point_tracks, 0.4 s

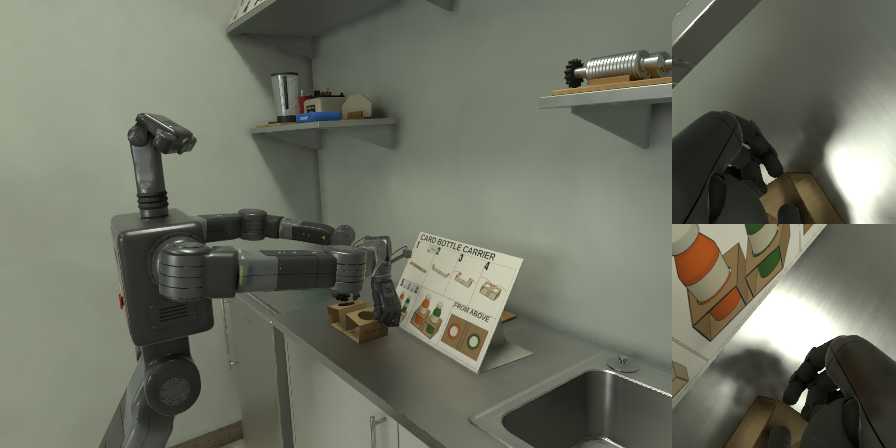R 138 281 1364, -21 77 61, 45 63 -63, 10, tips 17 28 105, 18 62 108, 6 43 71, -10 41 63, -22 39 57. L 55 258 1509, 31 91 -28, 39 -39 -83, 13, tips 17 -26 105, 17 -66 107, 6 -44 71, -10 -41 63, -22 -40 57. Base. Camera 1507, -6 -98 -19
0: (393.7, 291.1, 1.291)
1: (379.5, 315.0, 1.373)
2: (384.7, 322.7, 1.354)
3: (0.017, 0.028, 0.105)
4: (0.018, 0.062, 0.108)
5: (0.006, 0.043, 0.071)
6: (-0.010, 0.041, 0.063)
7: (-0.022, 0.039, 0.057)
10: (340.4, 268.1, 1.543)
11: (354.0, 301.4, 1.495)
12: (349.7, 304.0, 1.523)
13: (0.017, -0.026, 0.105)
14: (0.017, -0.066, 0.107)
15: (0.006, -0.044, 0.071)
16: (-0.010, -0.041, 0.063)
17: (-0.022, -0.040, 0.057)
base: (0.000, 0.000, 0.000)

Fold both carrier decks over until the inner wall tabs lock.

0: (391.4, 289.0, 1.299)
1: (378.8, 314.9, 1.377)
2: (384.4, 322.3, 1.357)
3: (0.017, 0.027, 0.106)
4: (0.017, 0.065, 0.108)
5: (0.006, 0.043, 0.073)
6: (-0.010, 0.040, 0.065)
7: (-0.021, 0.040, 0.059)
10: (342.0, 267.9, 1.533)
11: (355.3, 301.9, 1.488)
12: (350.3, 304.3, 1.519)
13: (0.017, -0.024, 0.106)
14: (0.017, -0.069, 0.107)
15: (0.006, -0.043, 0.074)
16: (-0.010, -0.040, 0.066)
17: (-0.021, -0.039, 0.060)
